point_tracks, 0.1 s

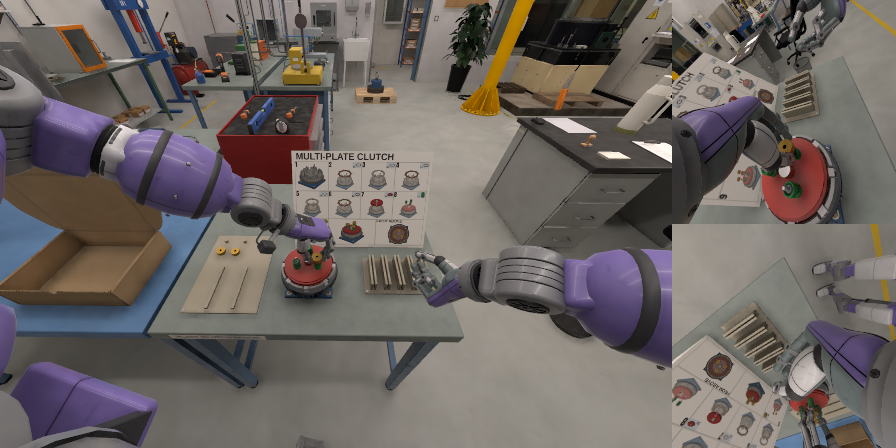R 185 93 500, -38 -38 85, -3 92 39, 14, tips 14 23 124, 24 50 125, 7 52 125, -10 43 56. L -48 82 560, 0 71 70, -92 27 -28, 18, tips 14 -31 125, 24 -63 125, 6 -64 125, -10 -43 56. Base. Head 14 45. Camera 1437, 0 -71 -70
0: (464.6, 300.3, 0.399)
1: (419.3, 258.0, 0.494)
2: (416.7, 270.7, 0.507)
3: (0.014, 0.023, 0.124)
4: (0.024, 0.050, 0.125)
5: (0.007, 0.052, 0.125)
6: (-0.010, 0.043, 0.056)
10: (312.3, 221.4, 0.476)
11: (308.5, 258.3, 0.555)
12: (322.7, 253.6, 0.565)
13: (0.014, -0.031, 0.125)
14: (0.024, -0.063, 0.125)
15: (0.006, -0.064, 0.125)
16: (-0.010, -0.043, 0.056)
base: (0.000, 0.000, 0.000)
head: (0.240, 0.779)

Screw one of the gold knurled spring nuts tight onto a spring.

0: (465.3, 300.1, 0.398)
1: (419.8, 257.7, 0.493)
2: (417.1, 270.4, 0.506)
3: (0.013, 0.023, 0.124)
4: (0.024, 0.050, 0.126)
10: (312.3, 221.0, 0.475)
11: (311.2, 256.3, 0.558)
12: (320.2, 254.3, 0.562)
13: (0.017, -0.052, 0.118)
14: (0.022, -0.054, 0.123)
15: (0.006, -0.055, 0.122)
